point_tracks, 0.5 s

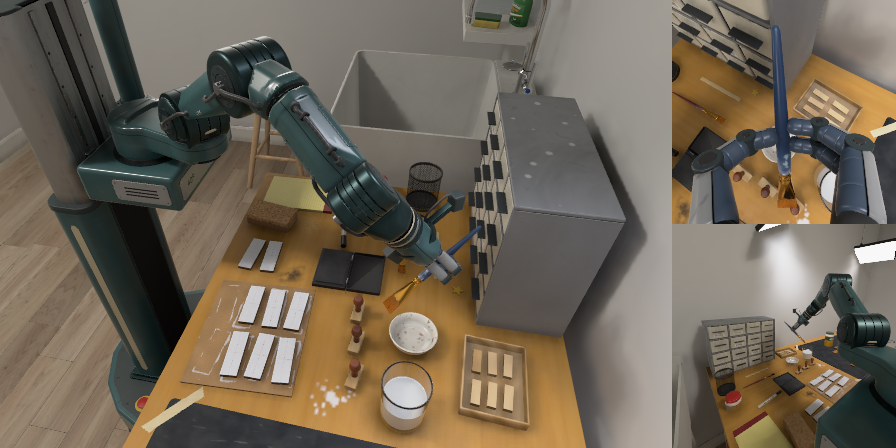R 167 58 711, 60 39 70, 39 62 -68, 7, tips 0 -12 108, 10 9 109, -10 10 109. Camera 746, 0 -75 -66
0: (405.3, 230.9, 0.627)
1: (438.6, 254.6, 0.720)
2: (448.1, 266.4, 0.702)
3: (0.000, -0.012, 0.108)
4: (0.010, 0.009, 0.109)
5: (-0.010, 0.010, 0.109)

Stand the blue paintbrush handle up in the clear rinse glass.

0: (380.5, 280.5, 0.593)
1: (450.6, 303.2, 0.643)
2: (453.7, 314.9, 0.628)
3: (0.000, -0.007, 0.104)
4: (0.010, 0.005, 0.107)
5: (-0.010, 0.005, 0.107)
